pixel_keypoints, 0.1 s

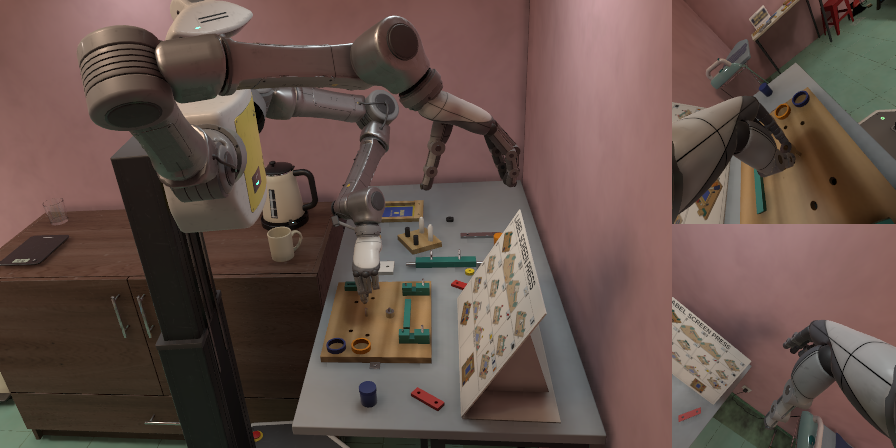R 200 -72 908, 10 89 45, 99 -8 -7, 104, tips 9 -10 133, 25 112 135, 7 113 135, -11 113 131. L 74 179 1498, 11 88 46, 10 -47 88, 6, tips 16 -36 134, 16 -68 135, 7 -48 68, -11 -47 60. Base. Camera 922, -11 -89 -45

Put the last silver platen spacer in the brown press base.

R626314501587433501667422501 L524552498528609496527615501t501487496i502512496m500500500r500501500 B500500500
